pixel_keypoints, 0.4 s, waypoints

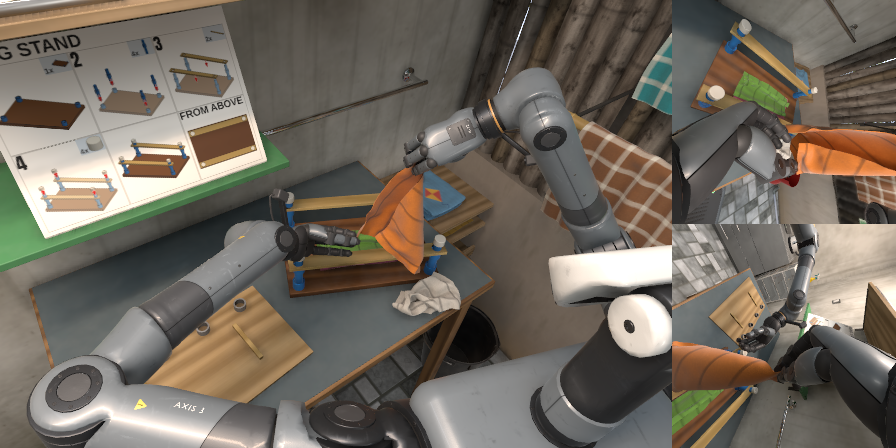R 153 -108 815, -35 19 92, -86 32 -40, 0, tips 14 46 124, 24 53 125, 6 54 127, -13 48 121. L 29 31 899, 98 12 15, 14 6 -99, 26, tips 16 -25 124, 25 -68 125, 6 -68 125, -15 -69 121. Base. Camera 1730, 7 -70 -71

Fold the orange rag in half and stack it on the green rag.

R621377500t507530485i499480491m500486493r500501500 L455511500515523497511520504t500500501i500500500m500501500r500500500 B500500500
